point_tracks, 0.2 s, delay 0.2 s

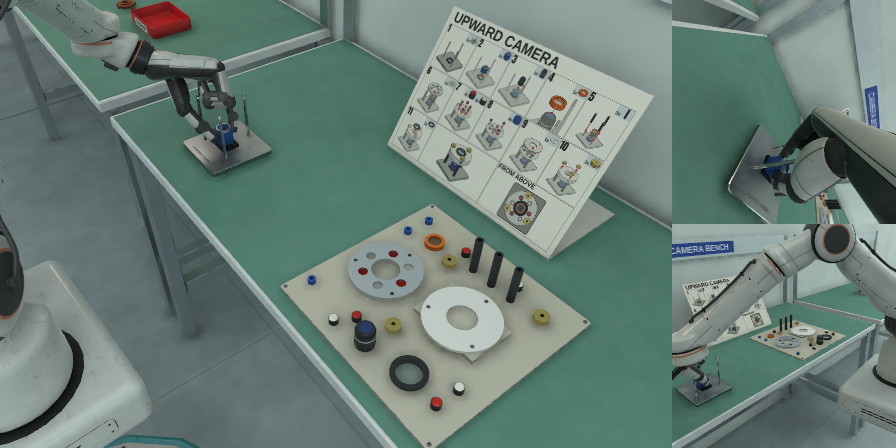R -234 -197 1210, 41 85 34, 79 -51 33, 11, tips 20 43 176, 22 87 178, 10 64 89, -15 61 79, -31 59 72. Camera 720, 0 -73 -68
0: (192.9, 72.9, 1.170)
1: (214.9, 130.8, 1.205)
2: (227.7, 124.0, 1.216)
3: (0.020, 0.043, 0.176)
4: (0.022, 0.087, 0.178)
5: (0.010, 0.064, 0.089)
6: (-0.015, 0.061, 0.079)
7: (-0.031, 0.059, 0.072)

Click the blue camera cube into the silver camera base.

0: (193.4, 76.8, 1.175)
1: (217.5, 133.2, 1.212)
2: (225.8, 128.8, 1.219)
3: (0.024, 0.075, 0.166)
4: (0.028, 0.055, 0.165)
5: (0.009, 0.064, 0.089)
6: (-0.015, 0.062, 0.079)
7: (-0.030, 0.059, 0.072)
